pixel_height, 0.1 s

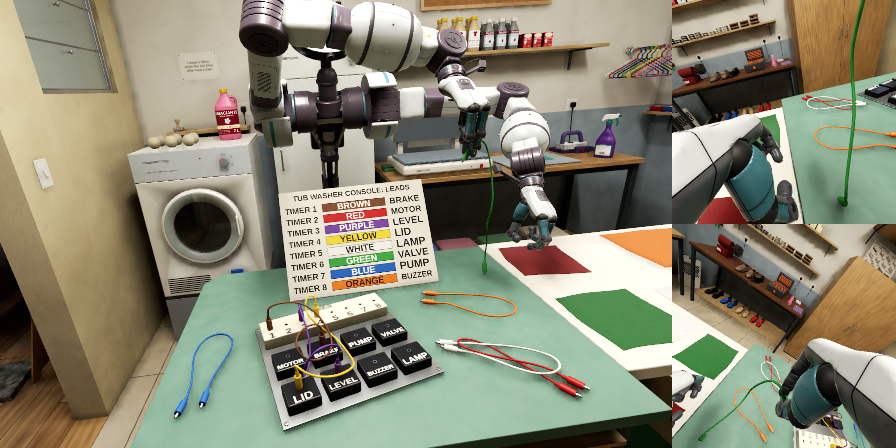R 314 159 896, 1 100 1, 11 1 -99, 0, tips 20 46 153, 24 73 155, 9 56 79. L 489 446 924, -31 95 -10, -27 1 96, 18, tips 24 -31 133, 26 -85 135, 9 -54 93. Base. Camera 536, -2 35 94, 100 7 0

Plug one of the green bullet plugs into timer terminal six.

R468147377500500500500t503520493i503479492m500500500 L515241089494475513501t500500500m500500500 B500500500
